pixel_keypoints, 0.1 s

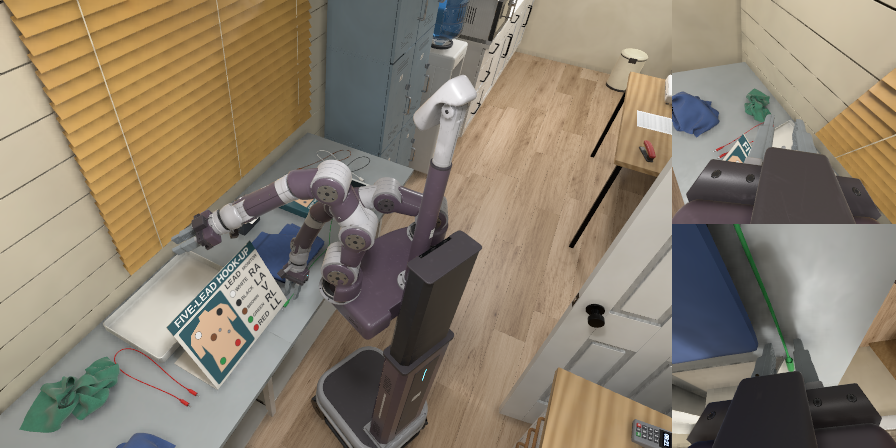R -174 275 1783, -20 88 44, 89 35 -30, 28. L -441 58 1268, -88 45 14, -29 -76 58, 28. Base. Camera 2253, 4 -71 -70

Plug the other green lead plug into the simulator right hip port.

R460565500453601497457604502 L379501500342519500343540500 B500500500
